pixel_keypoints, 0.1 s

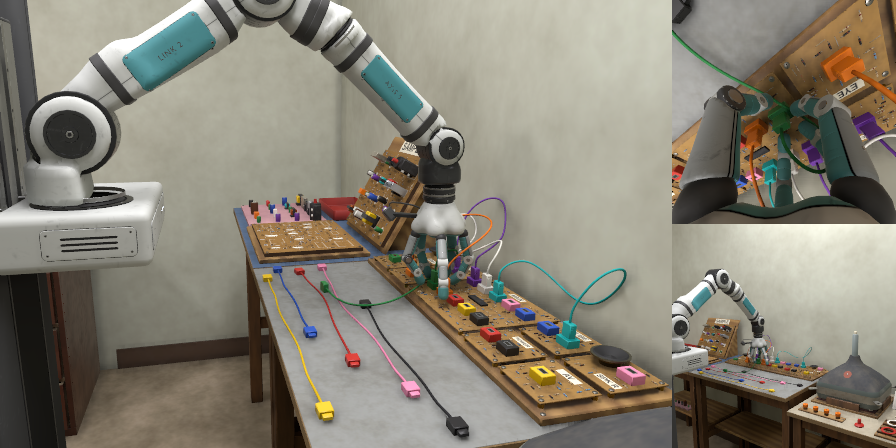R 198 101 1054, 3 97 25, 97 -9 22, 45, tips 0 -34 147, 23 -6 146, 16 22 147, -17 23 146, -95 -31 141. Base. Camera 373, 0 -98 -22

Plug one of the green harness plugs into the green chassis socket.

R601482499586574500614570498t500505500i505497501m501502500r499501501l516505506
